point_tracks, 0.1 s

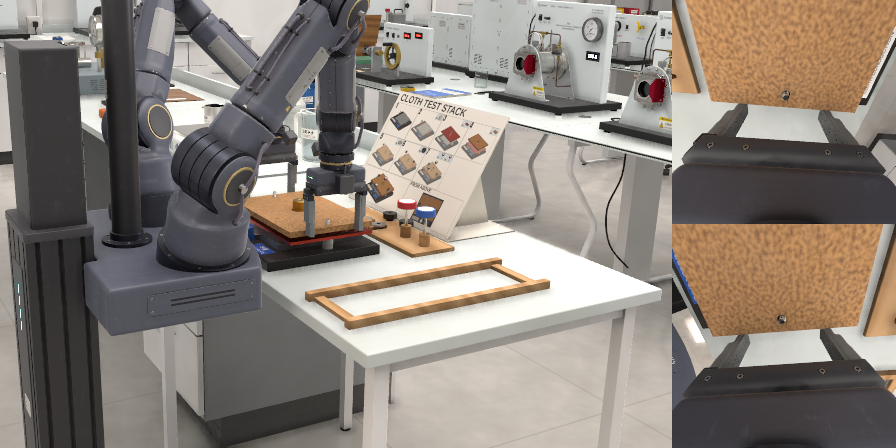R -2 6 1810, -2 96 26, 87 -11 48, 100. L -151 -71 2058, -3 95 30, -87 13 -48, 101. Base. Camera 593, 2 -96 -28
0: (335.2, 167.1, 1.778)
1: (307.2, 229.6, 1.781)
2: (359.7, 222.7, 1.839)
10: (268.3, 139.9, 2.022)
11: (243.8, 194.9, 2.029)
12: (291.8, 188.9, 2.087)
base: (0.000, 0.000, 0.000)

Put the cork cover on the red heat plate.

0: (334.4, 168.4, 1.782)
1: (306.5, 230.7, 1.788)
2: (358.8, 223.3, 1.845)
10: (269.3, 142.2, 2.021)
11: (244.8, 197.3, 2.026)
12: (292.8, 191.5, 2.084)
